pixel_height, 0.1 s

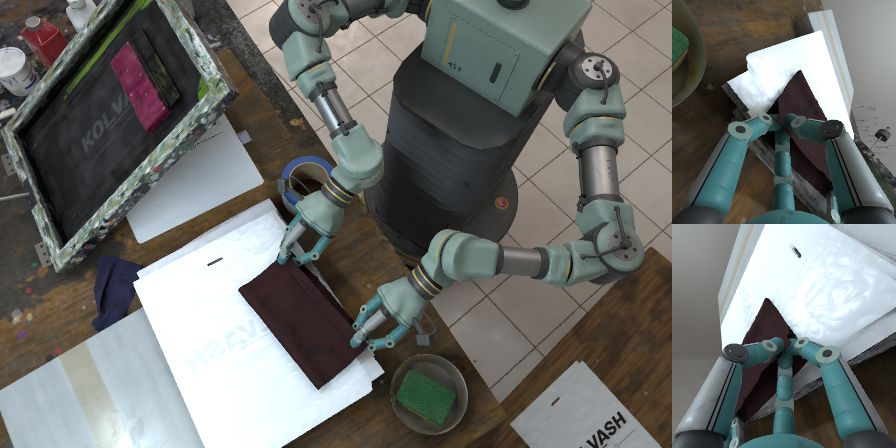R -96 951 349, -61 53 -59, 38 85 37, 0, tips 0 -8 145, 5 5 145, -6 5 146. L 42 951 190, -69 52 -50, -43 -85 -31, 0, tips 0 8 145, 5 -5 146, -5 -5 146. Camera 1029, 0 91 40, 100 0 0

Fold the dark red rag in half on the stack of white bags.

R285257078t500508495i489492492m512492491 L357339078500500500500t500492496i489508492m511509492
